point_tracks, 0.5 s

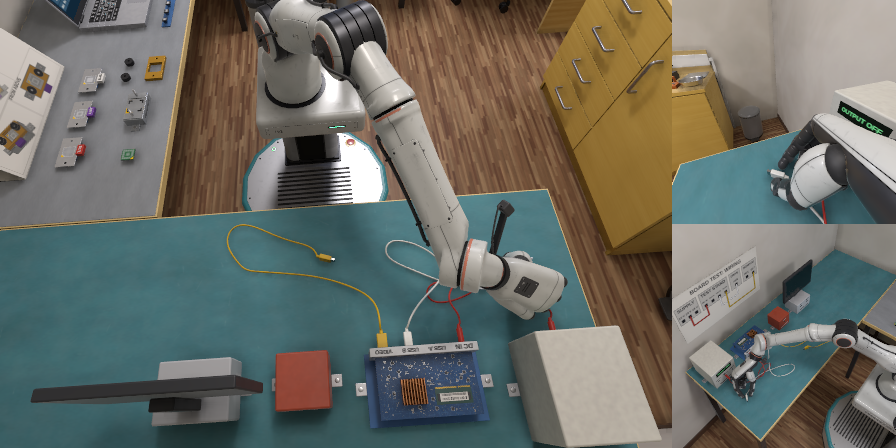R 422 94 841, 35 -8 93, 83 49 -27, 6, tips 21 47 177, 22 86 178, 9 62 106, -14 57 94, -30 55 85. Base. Camera 841, -4 -43 -90
0: (534.9, 277.1, 0.729)
1: (521.5, 262.6, 0.845)
2: (532.9, 268.8, 0.838)
3: (0.021, 0.047, 0.177)
4: (0.022, 0.086, 0.178)
5: (0.009, 0.062, 0.106)
6: (-0.014, 0.057, 0.094)
7: (-0.030, 0.055, 0.085)
base: (0.000, 0.000, 0.000)

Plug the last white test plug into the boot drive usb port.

0: (531.9, 278.7, 0.740)
1: (519.3, 264.2, 0.855)
2: (530.3, 270.2, 0.849)
5: (0.009, 0.062, 0.105)
